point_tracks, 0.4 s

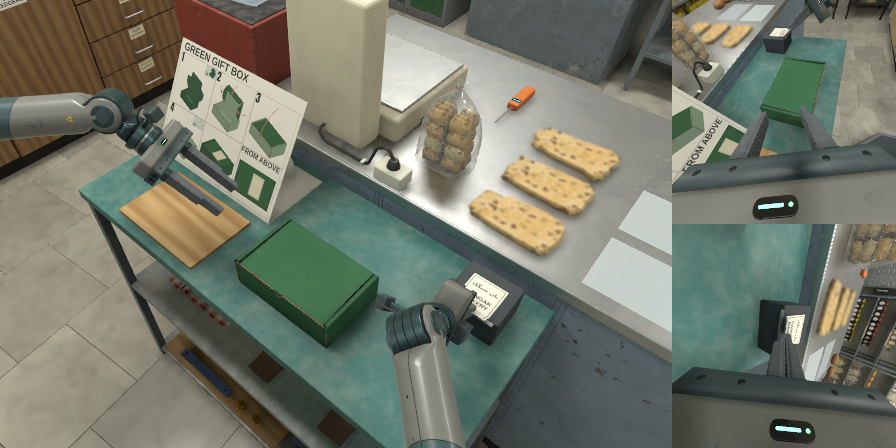R 242 157 985, 50 1 87, 43 -87 -24, 0. L -224 -54 1061, 73 59 34, -27 71 -65, 60. Base. Camera 933, 0 -67 -74
0: (445.4, 317.3, 0.881)
1: (463.5, 312.3, 0.987)
2: (468.7, 303.3, 0.982)
10: (171.7, 157.6, 1.020)
11: (213.8, 209.5, 1.035)
12: (230.2, 182.5, 1.086)
base: (0.000, 0.000, 0.000)

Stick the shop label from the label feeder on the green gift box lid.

0: (455.9, 294.2, 0.852)
1: (473.4, 291.6, 0.959)
2: (478.8, 282.2, 0.954)
10: (171.6, 157.7, 1.020)
11: (213.7, 209.6, 1.034)
12: (230.1, 182.6, 1.086)
